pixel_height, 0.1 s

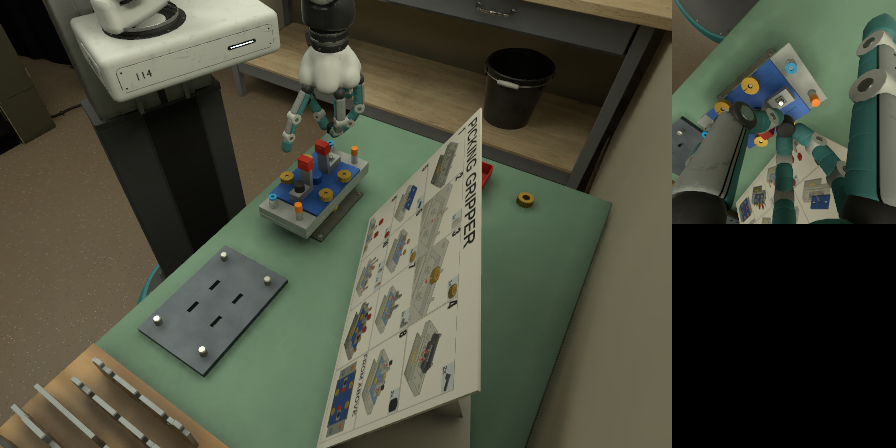R -16 481 689, 0 100 -1, 82 0 -58, 13, tips 0 -14 146, 100 -32 140, 9 13 146, -8 11 146, -90 -29 145. Base. Camera 636, -1 73 68, 100 2 0

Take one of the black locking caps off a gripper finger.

R335121156501500500487t500515492i500500500m492488492r507491494l500500500
